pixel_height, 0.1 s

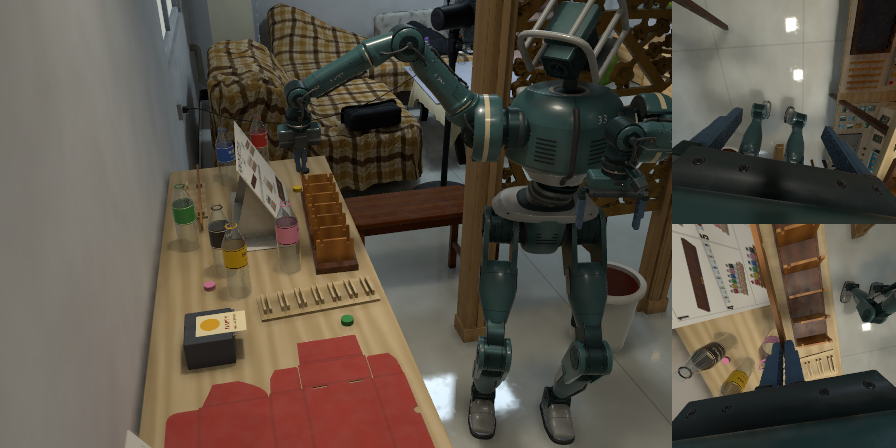R -124 688 1585, -2 99 10, 99 1 15, 5. L 573 697 1231, 0 100 0, -99 0 10, 110. Base. Camera 971, -2 48 88, 100 4 0

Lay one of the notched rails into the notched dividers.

R311182243501501499495 L606222273 B500500500
